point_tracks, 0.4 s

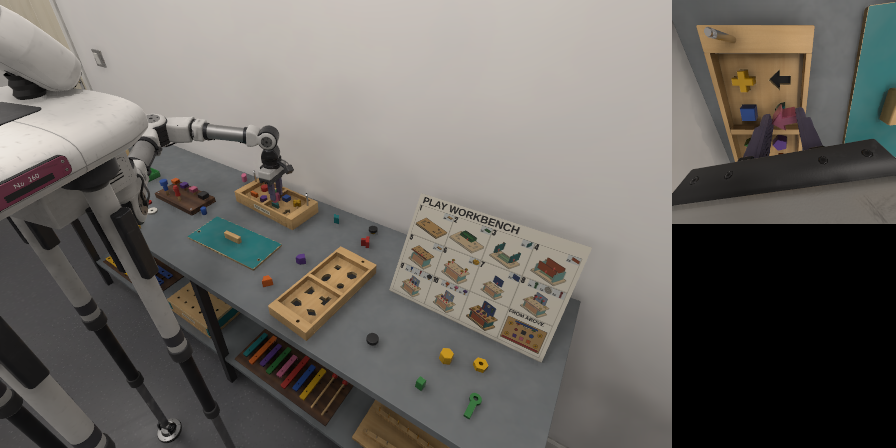R -220 -109 1363, 2 79 61, -43 56 -71, 33. Base. Camera 1651, -3 -80 -61
0: (271.3, 164.4, 1.290)
1: (279.2, 189.8, 1.382)
2: (271.3, 196.9, 1.344)
base: (0.000, 0.000, 0.000)

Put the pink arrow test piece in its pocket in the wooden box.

0: (280.4, 168.6, 1.279)
1: (288.4, 195.1, 1.365)
2: (280.0, 200.2, 1.339)
